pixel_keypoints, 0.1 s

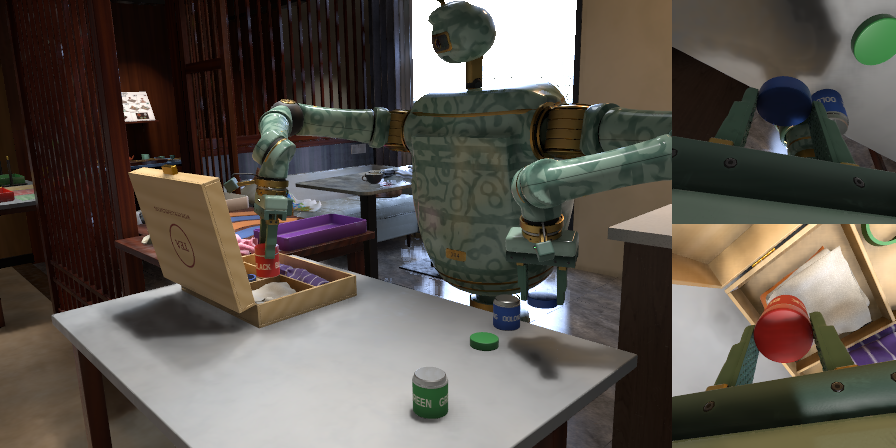R -148 55 1199, -9 99 14, -33 -17 93, 50. L 366 125 995, 16 90 40, -87 -6 49, 50. Base. Camera 437, -5 -98 -21

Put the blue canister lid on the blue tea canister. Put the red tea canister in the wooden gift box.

R427452520425537524420529516 L701512504685598501720604506 B500500500
